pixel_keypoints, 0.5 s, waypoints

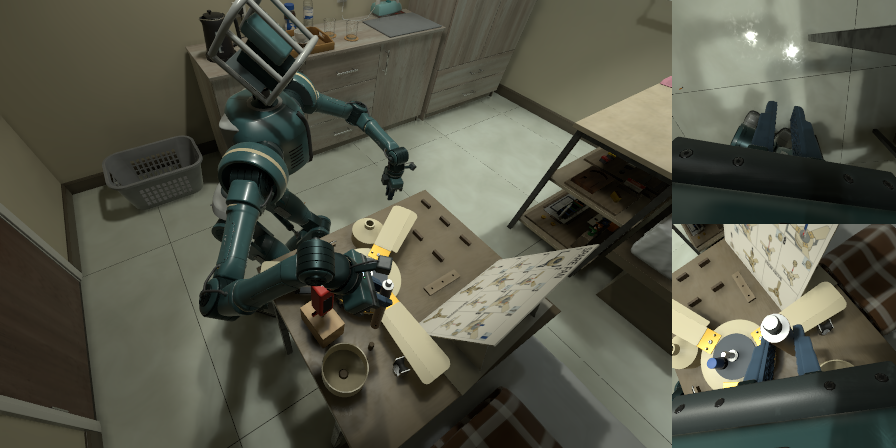R 99 148 639, 63 41 66, 16 76 -63, 22. L 229 -124 1325, -4 63 77, 19 76 -62, 18. Base. Camera 1607, 4 -64 -77

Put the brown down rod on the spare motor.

R511496513548541475547553496 L557424500553460500550451500 B500500500
